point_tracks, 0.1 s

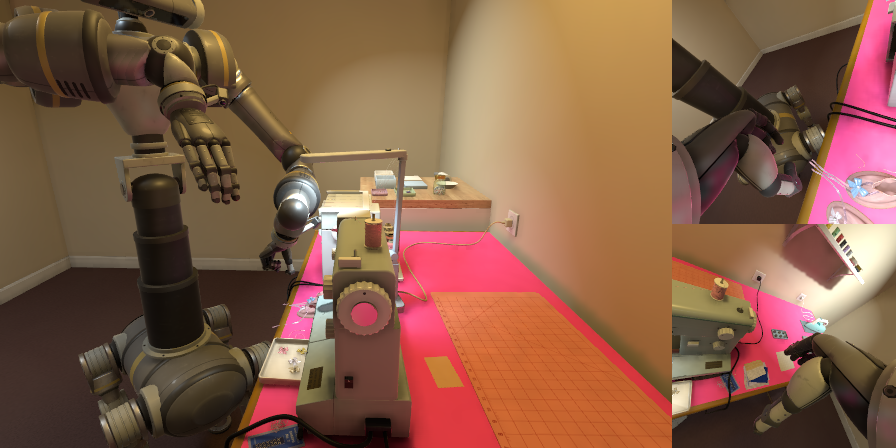R -173 -50 532, 1 96 29, 66 21 -72, 81, tips 13 -10 103, 18 89 104, 3 90 105, -11 90 102, -24 88 86. L -141 132 970, 14 95 29, 77 9 -64, 16, tips 14 -19 90, 14 -59 91, 5 -37 62, -8 -34 55, -18 -33 50. Camera 1246, -1 -96 -29
0: (206.0, 100.3, 0.497)
1: (201.3, 183.3, 0.568)
2: (231.2, 193.4, 0.495)
3: (0.013, -0.010, 0.103)
4: (0.018, 0.089, 0.104)
5: (0.003, 0.090, 0.105)
6: (-0.011, 0.090, 0.102)
7: (-0.024, 0.088, 0.086)
10: (272.8, 230.4, 0.934)
11: (286.1, 274.5, 0.958)
12: (276.9, 272.1, 0.981)
13: (0.014, -0.019, 0.090)
14: (0.014, -0.059, 0.091)
15: (0.005, -0.037, 0.062)
16: (-0.008, -0.034, 0.055)
17: (-0.018, -0.033, 0.050)

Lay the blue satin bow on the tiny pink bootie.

0: (206.0, 100.5, 0.497)
1: (201.3, 183.5, 0.568)
2: (231.1, 193.6, 0.495)
10: (270.3, 229.1, 0.934)
11: (283.4, 273.3, 0.959)
12: (274.3, 270.9, 0.981)
17: (-0.017, -0.033, 0.050)
